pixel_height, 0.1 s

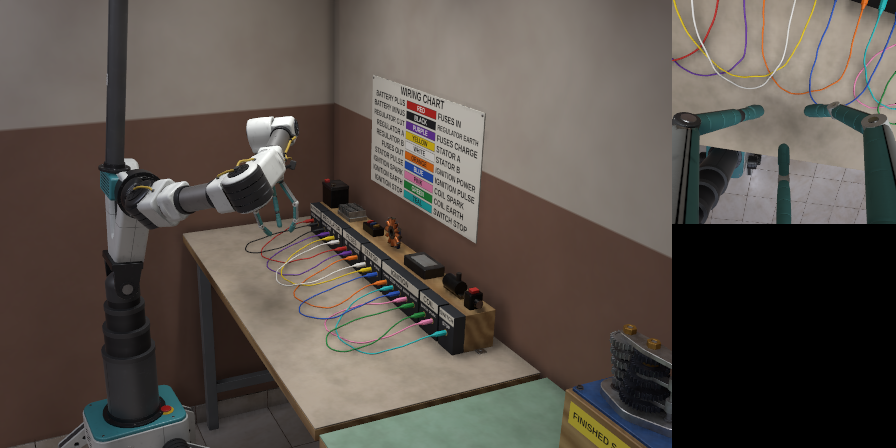R -161 783 2105, 15 99 1, 10 -1 -99, 56, tips 0 -35 199, 30 17 200, -30 17 200. Base. Camera 997, 0 34 94, 100 0 0

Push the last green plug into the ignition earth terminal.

R273224219500500501501i500500500m499501500 B500500500
